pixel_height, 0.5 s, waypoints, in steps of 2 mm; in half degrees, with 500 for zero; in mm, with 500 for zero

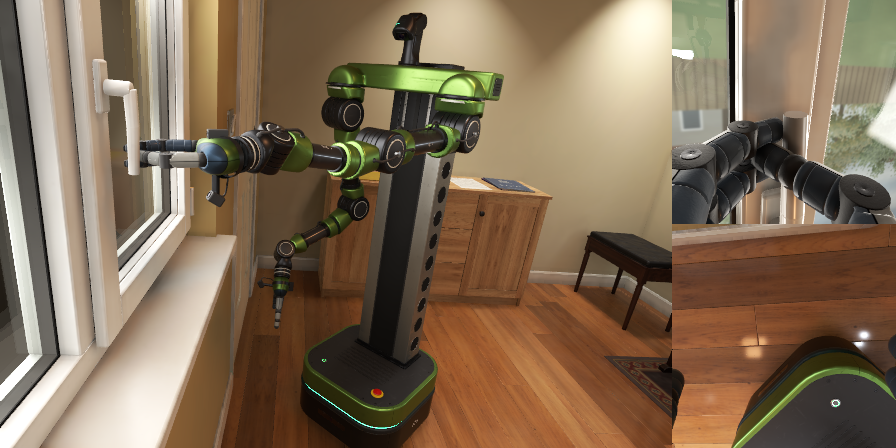R -135 847 1395, -5 100 -7, -11 6 99, 126, tips 0 -75 146, 12 74 147, -12 74 147. L -280 138 628, -90 3 -43, 43 -2 -90, 0, tips 0 -11 136, 12 -8 148, -12 -6 147. Camera 1360, 3 32 95, 100 -10 0

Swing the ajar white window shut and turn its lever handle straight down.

R276314257500500500500 L149156611500498500500t500497498i500522488m500520490
